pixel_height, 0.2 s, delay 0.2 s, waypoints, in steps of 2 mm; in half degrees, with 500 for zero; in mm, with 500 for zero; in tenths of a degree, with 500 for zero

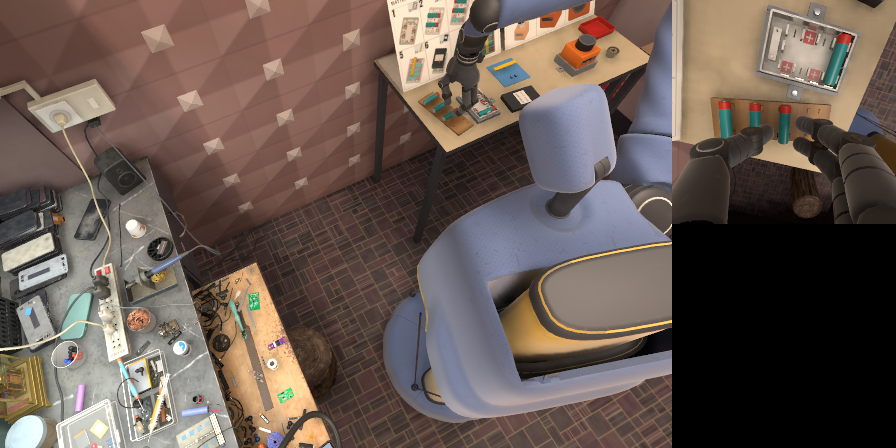R 332 986 954, 0 100 0, 60 0 -80, 26, tips 0 -25 177, 15 24 178, -15 24 178. Base. Camera 1849, -5 88 47, 100 6 0

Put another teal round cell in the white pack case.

R453104429500500501499t500500500i500500500m500499499 B500500500
